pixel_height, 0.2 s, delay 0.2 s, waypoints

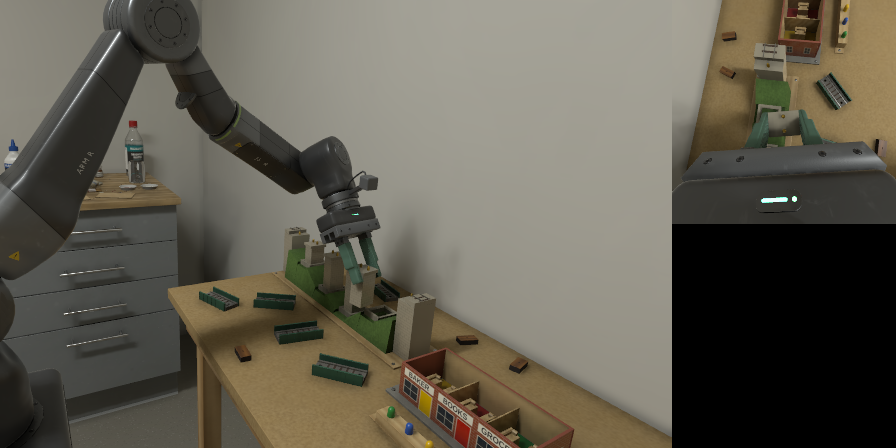R 73 296 776, 37 84 -39, -72 -1 -70, 39. Base. Camera 419, 2 26 97, 100 -6 0

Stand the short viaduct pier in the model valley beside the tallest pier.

R385272123499522500490 B500500500
